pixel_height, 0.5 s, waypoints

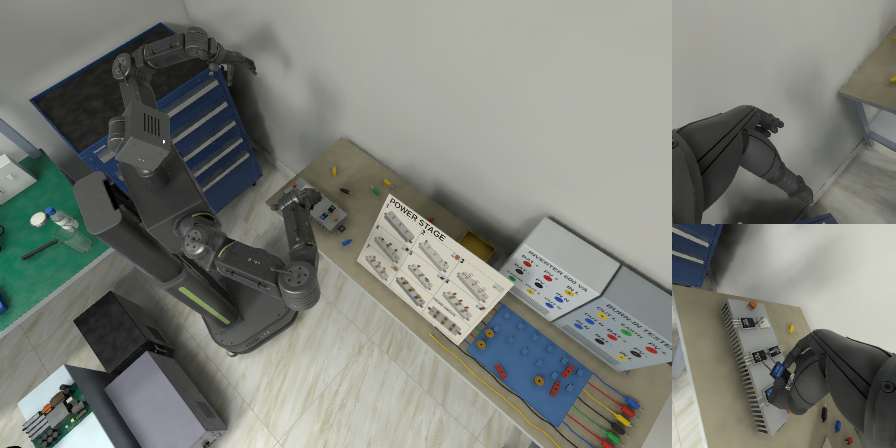R -160 1102 658, 12 99 -4, 20 2 98, 8, tips 15 24 91, 15 52 92, 6 37 54, -9 35 48, -18 34 44. L -396 899 1086, 0 100 0, -84 0 -55, 81, tips 13 10 103, 18 -89 104, 3 -90 105, -11 -90 102, -24 -88 86. Base. Camera 1211, -6 88 47, 100 7 0

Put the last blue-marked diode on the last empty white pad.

R307197101499580500492t501505497i501496498m500500501r500500500l500500500 L241077312500500500500 B500500500
